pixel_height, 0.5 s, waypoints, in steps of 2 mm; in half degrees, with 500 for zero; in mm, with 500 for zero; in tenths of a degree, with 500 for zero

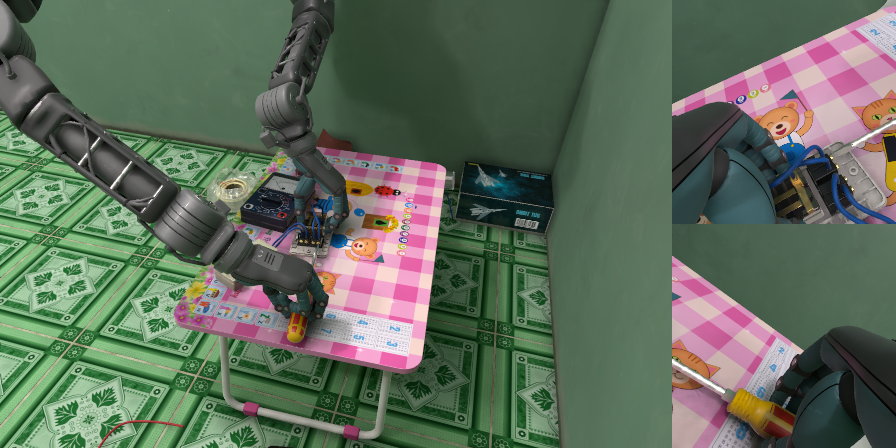R -39 605 563, 24 97 -2, 96 -24 -16, 24, tips 15 26 125, 24 65 125, 6 66 126, -10 40 64. L -23 604 786, -19 96 -18, -97 -16 20, 35, tips 15 -21 124, 21 -71 125, 4 -71 125, -12 -70 121. Base. Camera 924, 2 61 79, 100 -3 0

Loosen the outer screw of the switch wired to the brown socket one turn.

R299309159501500500485t501503500i499497500m500497499r500500499 L314222159500500501486t502463486i499519494m501507498r500505499 B500500500
